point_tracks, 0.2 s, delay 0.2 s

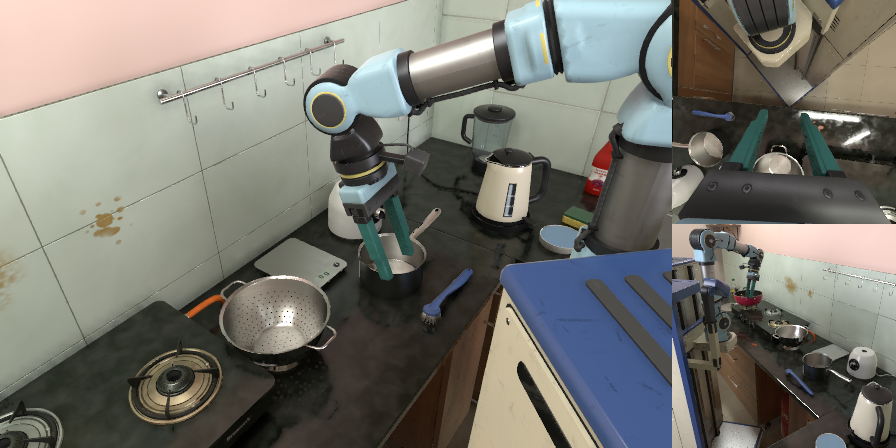R 86 50 691, 34 83 43, -60 55 -58, 47. Camera 857, -3 -83 -56
0: (368.9, 185.9, 0.639)
1: (406.8, 244.4, 0.710)
2: (382.2, 272.1, 0.671)

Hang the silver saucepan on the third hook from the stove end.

0: (370.4, 189.1, 0.747)
1: (408.9, 243.3, 0.803)
2: (381.2, 262.9, 0.779)
